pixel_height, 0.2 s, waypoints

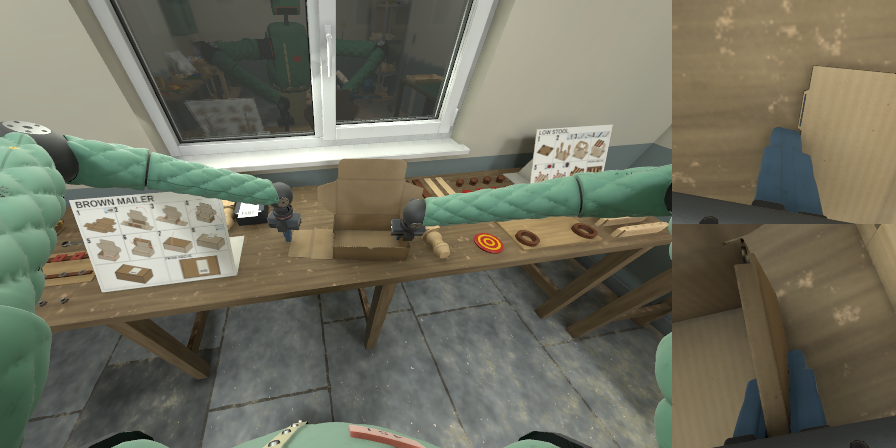R 253 639 604, 2 92 40, 100 -1 -2, 9. L -188 653 609, 0 100 1, 99 0 -12, 0. Base. Head 0 43. Camera 665, 0 69 73, 100 0 0

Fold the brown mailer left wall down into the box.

R399237018503500498498 L289237016514500498501 B500500500
